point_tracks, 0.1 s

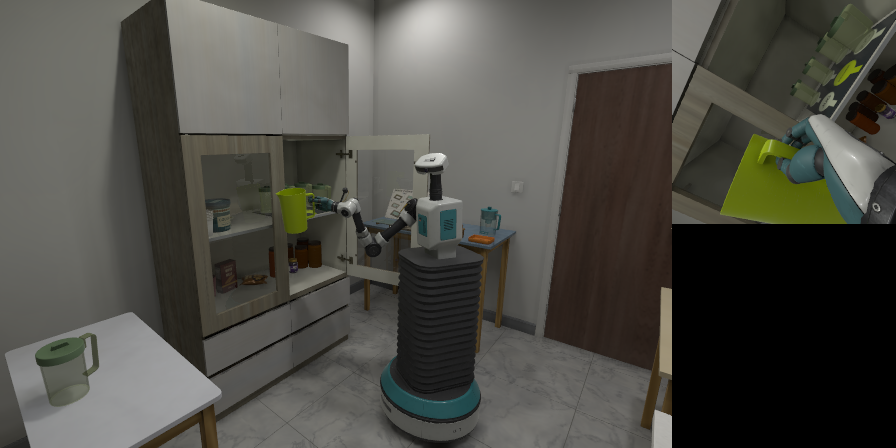R -143 -136 1938, -97 -12 -21, -18 -22 96, 0, tips 15 44 122, 24 53 123, 5 46 122, -10 43 55, -22 41 51. Base. Camera 1558, -1 -97 -23
0: (330.4, 201.3, 1.963)
1: (309.6, 198.8, 1.928)
2: (309.2, 198.2, 1.947)
3: (0.015, 0.044, 0.122)
4: (0.024, 0.053, 0.123)
5: (0.005, 0.046, 0.122)
6: (-0.010, 0.043, 0.055)
7: (-0.022, 0.041, 0.051)
base: (0.000, 0.000, 0.000)

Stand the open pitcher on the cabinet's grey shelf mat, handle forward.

0: (330.2, 201.3, 1.962)
1: (309.4, 198.8, 1.928)
2: (309.0, 198.2, 1.947)
3: (0.016, 0.068, 0.111)
4: (0.019, 0.036, 0.115)
5: (0.005, 0.037, 0.117)
base: (-0.023, 0.001, -0.013)
